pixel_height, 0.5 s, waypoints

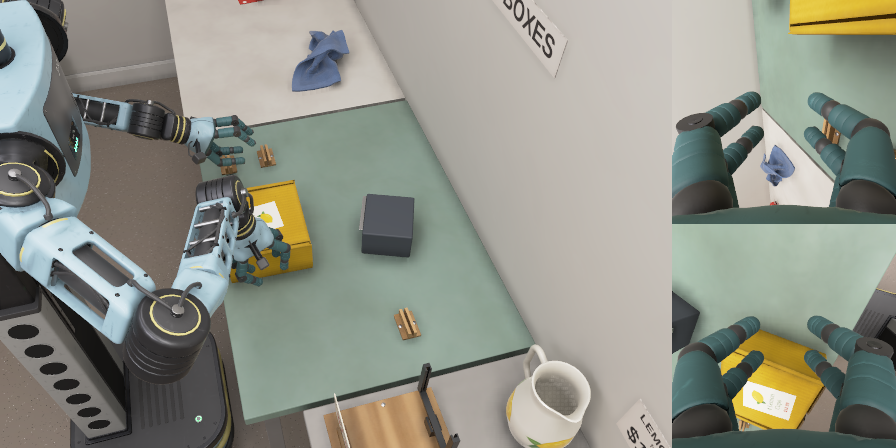R -138 960 676, 24 97 6, -84 24 -48, 40, tips 18 -28 131, 19 28 131, -19 28 131, -19 -28 131. L -214 956 1009, 84 50 19, -49 87 -12, 40, tips 18 28 131, 19 -28 131, -19 -28 131, -19 28 131. Base. Camera 1107, 0 78 63, 100 0 0

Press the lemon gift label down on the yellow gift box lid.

done
